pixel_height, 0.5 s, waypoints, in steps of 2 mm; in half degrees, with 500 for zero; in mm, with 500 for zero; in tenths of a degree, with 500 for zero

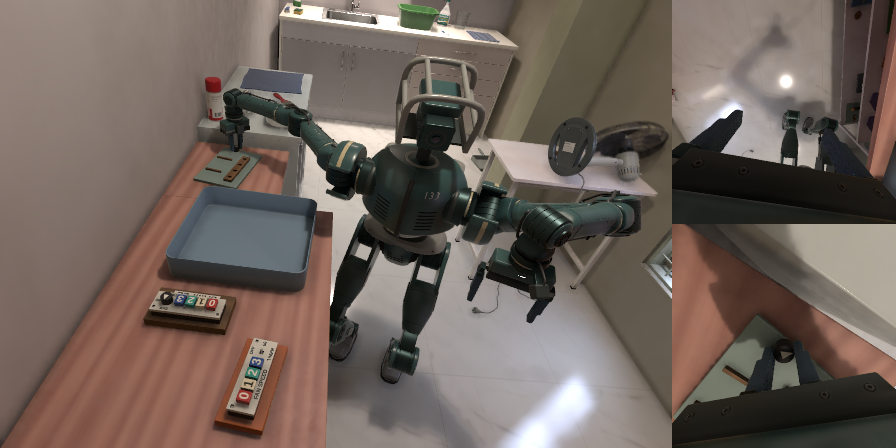R -326 800 1462, 0 100 0, 73 0 68, 27. L 410 585 519, 0 100 0, -93 0 38, 110. Base. Camera 1630, 7 62 78, 99 -12 0

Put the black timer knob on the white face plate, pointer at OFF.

R235142425500500500489 B500500500
